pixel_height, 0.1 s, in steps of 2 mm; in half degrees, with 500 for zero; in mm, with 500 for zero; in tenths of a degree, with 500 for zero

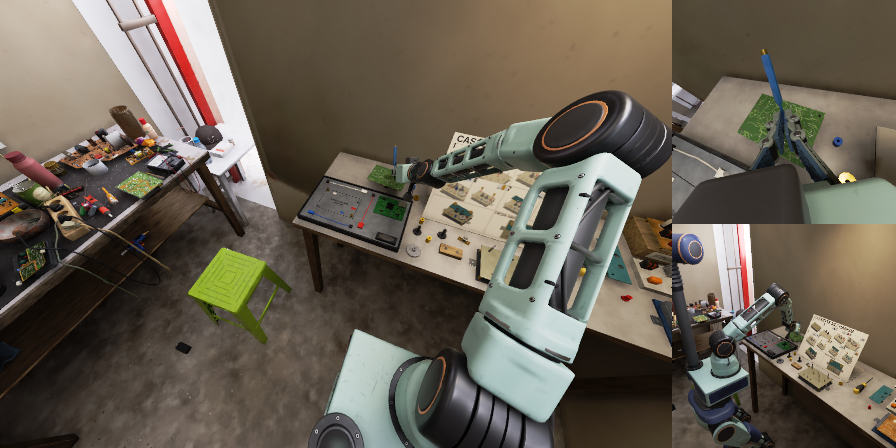R 238 591 700, -11 62 77, 99 1 13, 3. Base. Camera 1461, 0 80 60, 100 0 0

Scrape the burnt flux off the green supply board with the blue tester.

R392164436500500500497 B500500500
